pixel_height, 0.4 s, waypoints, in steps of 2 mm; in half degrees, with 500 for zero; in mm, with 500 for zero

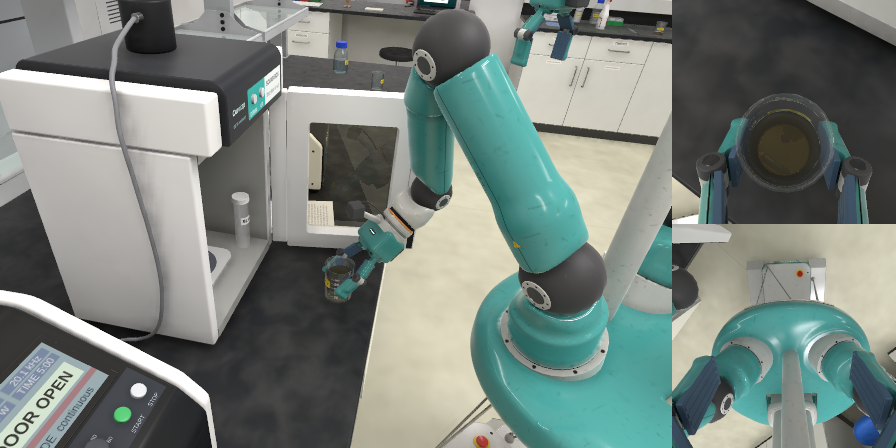R 351 178 801, 0 100 0, 83 0 55, 96. L 31 547 654, -68 69 -25, -35 0 94, 52. Camera 1444, 3 54 84, 100 -5 0

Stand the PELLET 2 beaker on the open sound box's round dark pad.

R538061633 L258247478500542500491
